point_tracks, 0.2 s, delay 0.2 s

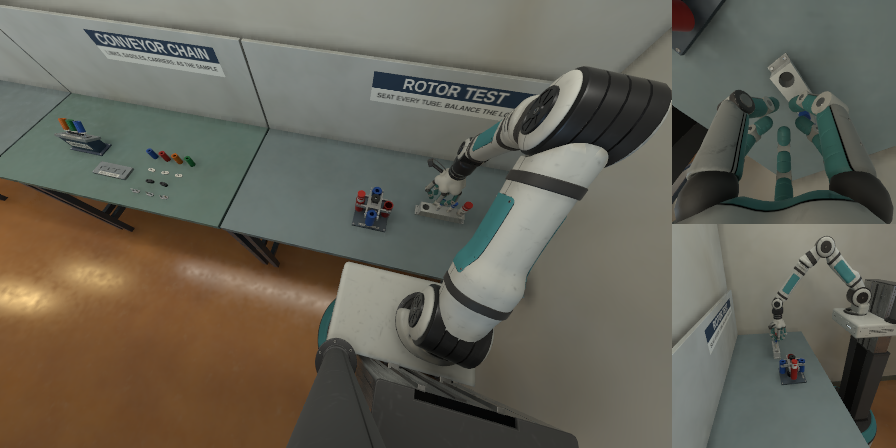R 405 -105 888, -1 43 90, 97 22 -9, 30, tips 0 -23 147, 22 -7 147, 14 19 147, -14 19 146, -22 -7 146. Base. Camera 1724, 0 -43 -90
0: (451.7, 178.1, 0.779)
1: (430.7, 195.2, 0.890)
2: (443.5, 197.9, 0.885)
3: (0.000, -0.023, 0.147)
4: (0.022, -0.007, 0.147)
5: (0.014, 0.019, 0.147)
6: (-0.014, 0.019, 0.146)
7: (-0.022, -0.007, 0.146)
base: (0.000, 0.000, 0.000)

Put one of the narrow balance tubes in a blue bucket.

0: (463.2, 179.9, 0.784)
1: (441.1, 196.6, 0.896)
2: (454.0, 199.2, 0.890)
6: (-0.014, 0.019, 0.147)
7: (-0.022, -0.007, 0.147)
